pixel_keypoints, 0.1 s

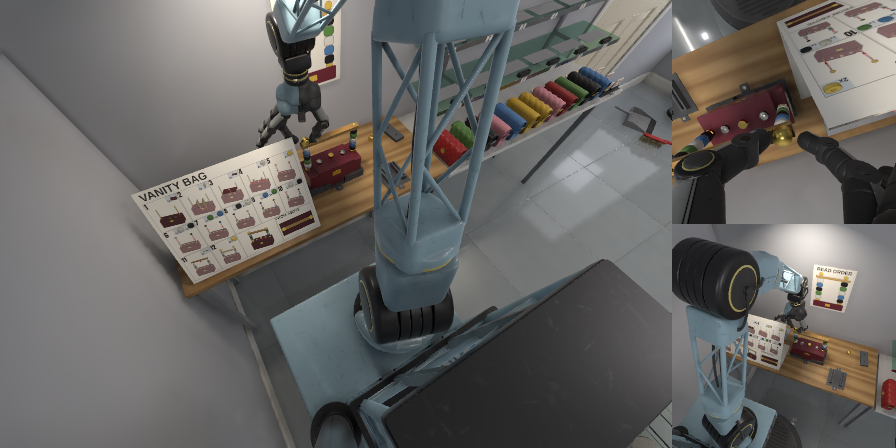R -95 -258 813, 0 51 86, -99 9 -6, 30, tips 0 -28 175, 30 124 157, 0 26 178, -30 121 161. Camera 798, 0 -51 -86

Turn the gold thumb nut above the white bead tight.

R463314500477367500458369500t500500500i500500499m500500500r500505496
